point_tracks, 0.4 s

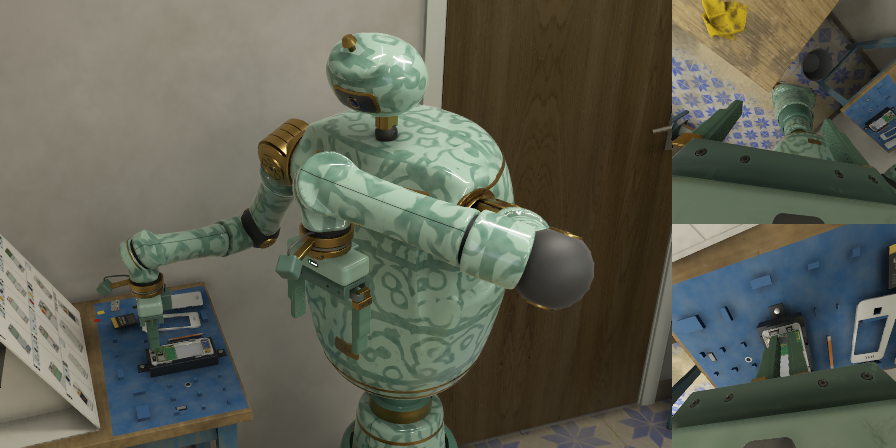R -380 243 1756, 1 89 45, -28 -43 86, 11. L -11 137 1138, 1 89 46, -69 -33 64, 110. Base. Camera 1074, -1 -89 -45
0: (146.5, 290.3, 1.702)
1: (153.5, 343.8, 1.742)
2: (152.1, 335.5, 1.769)
10: (325.9, 246.5, 1.083)
11: (295.1, 305.5, 1.180)
12: (361.4, 344.2, 1.096)
base: (0.000, 0.000, 0.000)

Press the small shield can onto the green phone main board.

0: (151.4, 290.3, 1.720)
1: (158.4, 342.6, 1.763)
2: (156.6, 335.0, 1.787)
10: (325.7, 246.5, 1.083)
11: (294.9, 305.5, 1.180)
12: (361.2, 344.2, 1.096)
